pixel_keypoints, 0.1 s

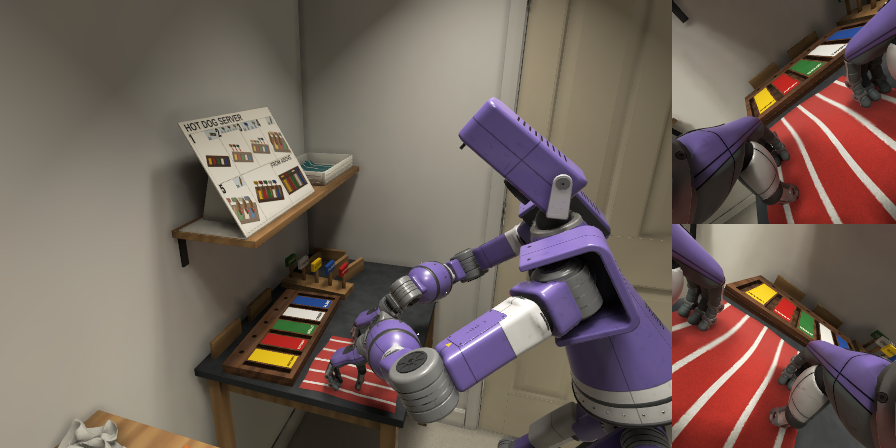R 93 364 1267, 2 94 34, -93 -11 36, 36, tips 15 21 125, 21 71 126, 4 72 126, -13 70 122. L 32 418 1125, 2 94 34, 93 11 -35, 35, tips 15 -21 125, 21 -71 125, 4 -71 125, -12 -70 122. Base. Camera 792, -2 -94 -34

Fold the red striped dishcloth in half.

R530631502538685503523680501t501503499i500493500m500494500r500495500 L510679501520740502502734499t500498499i500505500m500505500r500505500 B500500500
